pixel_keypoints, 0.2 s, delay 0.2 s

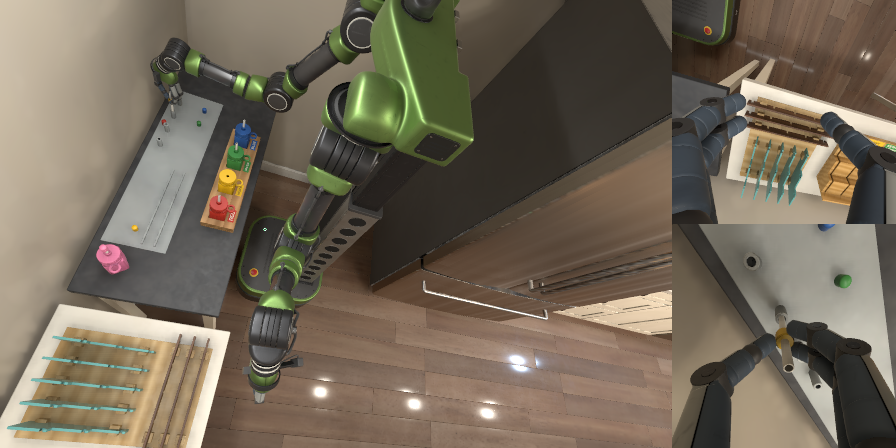R -634 -485 1225, -26 44 86, 86 52 0, 10, tips 0 -16 146, 12 11 147, -12 12 147. L -190 351 769, -33 41 85, 9 91 -40, 70, tips 0 44 146, 12 -43 147, -12 -43 147. Base. Camera 2012, 33 -40 -85

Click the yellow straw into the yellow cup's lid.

R329271500332308500337312500t500509497i500496497m500492497 L428714500421750498421684502t500500500i500500500m500500500 B500500500
